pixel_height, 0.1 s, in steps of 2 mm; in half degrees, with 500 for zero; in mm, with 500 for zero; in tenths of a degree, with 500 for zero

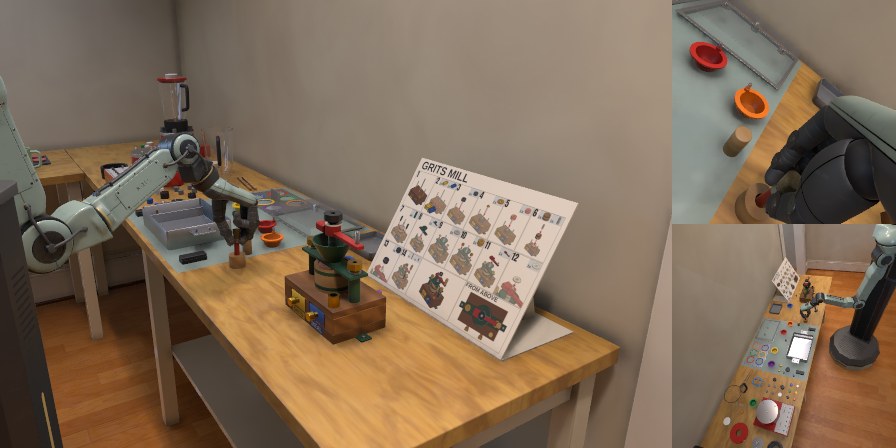R -241 472 1264, 0 100 0, 85 0 53, 5, tips 19 43 149, 31 67 150, 8 67 150, -13 49 72. Base. Camera 1327, 0 33 94, 100 0 0

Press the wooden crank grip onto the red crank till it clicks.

R235232433500500500496t501509497i499494498m500497499r500501497 B500500500
